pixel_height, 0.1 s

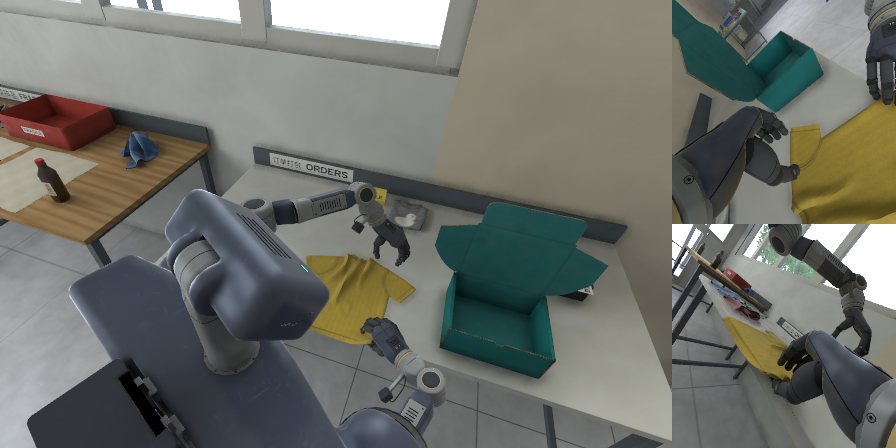R 125 900 530, -34 77 54, -41 -64 65, 22, tips 15 29 124, 21 66 125, 4 66 125, -12 64 122, -28 66 109. L 193 793 742, 0 100 -1, -93 0 37, 50, tips 15 -14 125, 21 -79 125, 4 -80 125, -12 -80 121, -27 -82 109. Base. Camera 923, 2 66 75, 100 -4 0

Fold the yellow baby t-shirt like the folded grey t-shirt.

R367337022500500500502t500502499i500500500m500500500r500497500l501498500 L387257130500500500501t500501500i500499500m500500500r500500500l500500500 B500500500
